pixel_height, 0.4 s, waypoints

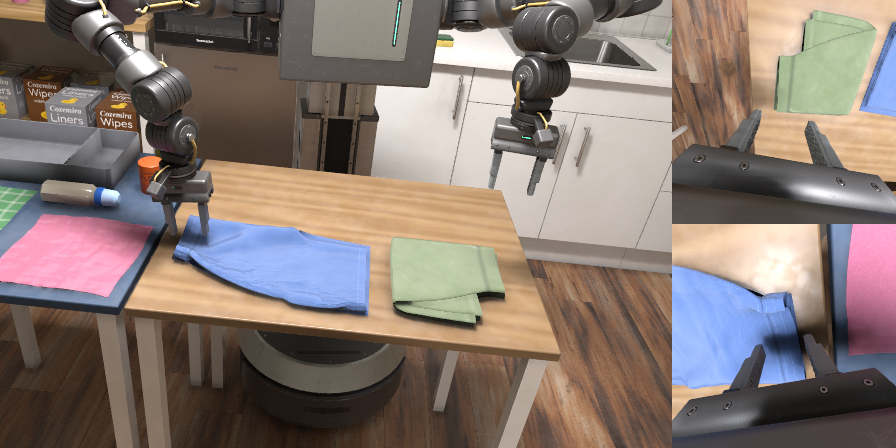R -239 682 1042, 11 99 0, -99 11 5, 55. L 379 512 1015, 0 100 0, -98 0 22, 62. Base. Camera 723, 5 53 85, 100 -9 0

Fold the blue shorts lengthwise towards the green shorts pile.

R188238016499500499497 B500500500
